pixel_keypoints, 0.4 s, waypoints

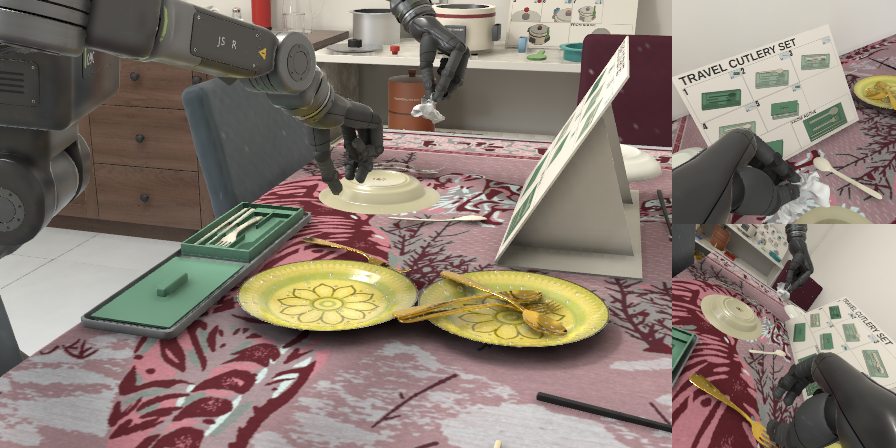R 13 -61 1176, 14 88 46, 62 -44 65, 24, tips 15 28 125, 24 66 126, 6 66 125, -10 41 66, -22 39 60. L 167 -212 1471, -15 99 -6, -91 -11 41, 0, tips 18 -40 125, 25 -51 126, 5 -43 123, -10 -43 56, -22 -42 52. Base. Camera 1197, -1 -95 -32

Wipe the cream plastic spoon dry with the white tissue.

R496302500500439501519421498t500500500m501500500r500500500l500500500 L615244464595353475604355471t497489496i496508497m500501500r500500500l500500500 B500500500
